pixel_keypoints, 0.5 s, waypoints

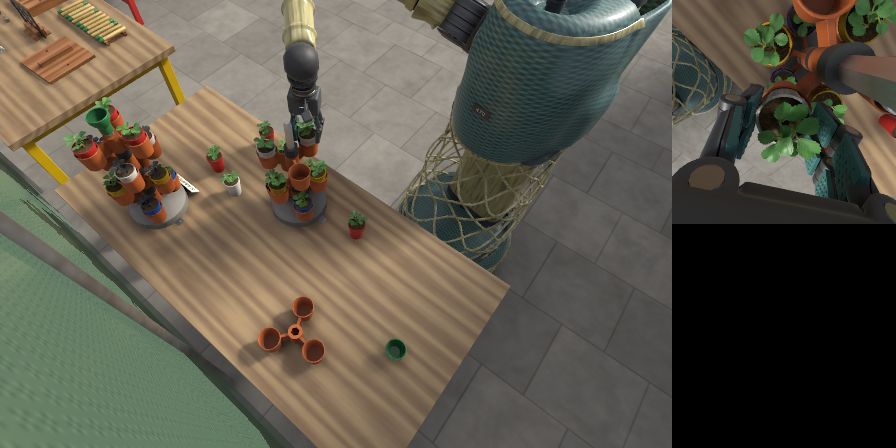R -82 -264 1128, 0 51 86, -99 -14 8, 52. Base. Camera 1129, 0 -50 -86

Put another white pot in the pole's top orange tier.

R469316507485367506456361506 B500500500
